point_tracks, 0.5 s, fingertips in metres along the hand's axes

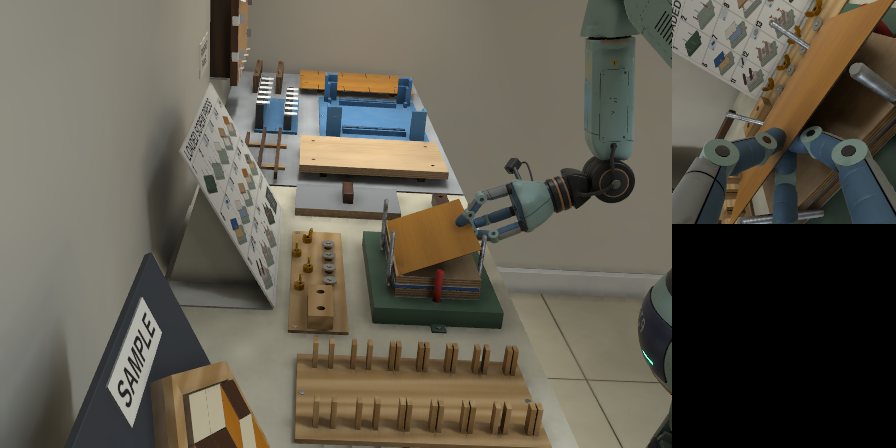R 222 2 1454, -94 31 10, 33 86 39, 0, tips 0 -6 147, 6 5 145, -5 5 146. Base. Camera 671, 7 -92 -40
0: (531.6, 201.8, 1.442)
1: (462.5, 218.9, 1.450)
2: (465.7, 228.9, 1.458)
3 thumb: (0.000, -0.006, 0.147)
4 index: (0.006, 0.005, 0.145)
5 middle: (-0.005, 0.005, 0.146)
base: (0.000, 0.000, 0.000)

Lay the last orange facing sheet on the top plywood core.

0: (531.4, 219.0, 1.453)
1: (462.2, 233.7, 1.461)
2: (466.9, 248.1, 1.472)
3 thumb: (0.000, 0.011, 0.136)
4 index: (-0.011, -0.007, 0.133)
5 middle: (0.012, -0.008, 0.132)
